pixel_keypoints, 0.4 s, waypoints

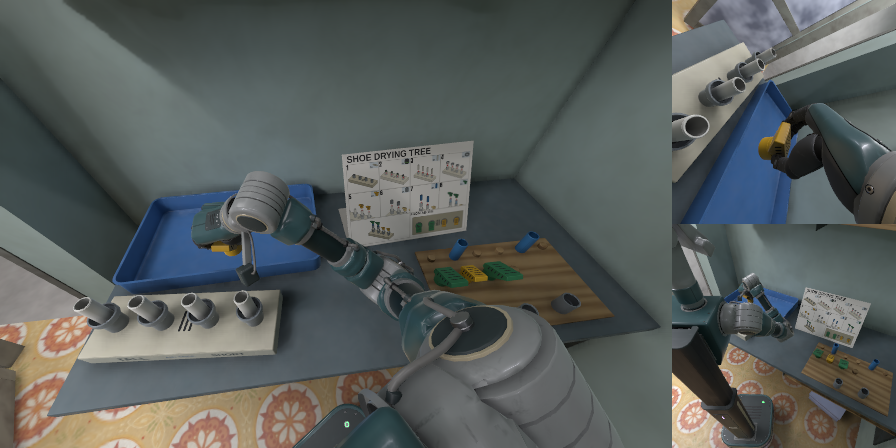R -236 38 524, -12 27 96, -99 1 -12, 30, tips 15 24 124, 24 70 125, 6 69 125, -10 43 56, -22 42 51. Base. Head -37 48. Camera 1476, 0 -67 -75

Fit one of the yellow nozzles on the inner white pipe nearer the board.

R299547304353564346333565349t502526492i498486496m500487496r500499500l501499501
